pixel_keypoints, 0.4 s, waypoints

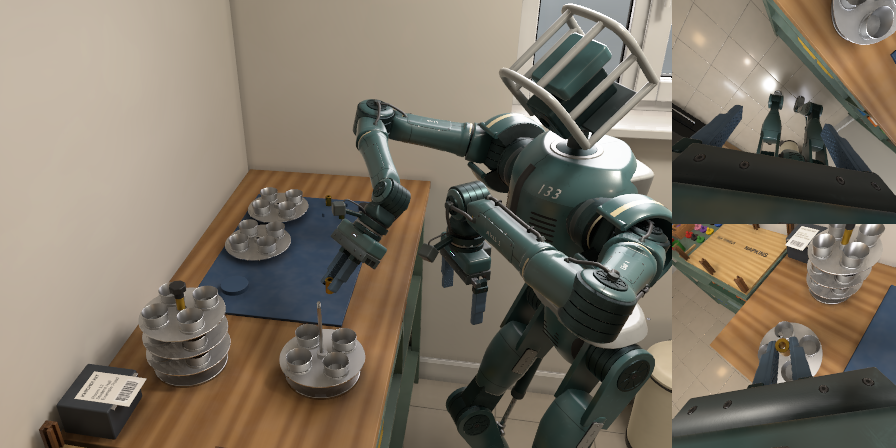R -10 118 1377, -57 82 6, -54 -43 73, 17. L 235 139 1289, 4 86 51, -30 -48 82, 110. Base. Camera 1021, -4 -86 -51

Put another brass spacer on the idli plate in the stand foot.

R517524490486602494480594486 L627529500 B500500500
